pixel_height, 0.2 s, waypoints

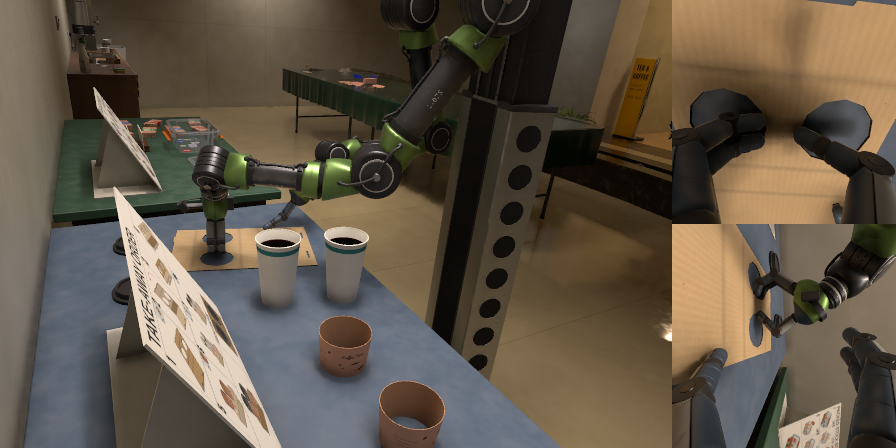R -159 435 1128, -79 16 -60, -12 -99 -9, 126, tips 0 -73 145, 12 71 147, -12 71 147. L -257 518 1017, 0 100 0, -21 0 98, 27, tips 0 18 130, 12 -26 131, -12 -26 131. Base. Camera 520, 3 39 92, 100 -6 0

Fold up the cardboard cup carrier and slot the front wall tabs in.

R264203079501500498499t500483492i500500500m500500500 L216245007498500509485t500485490i500513495m500513494 B500500500
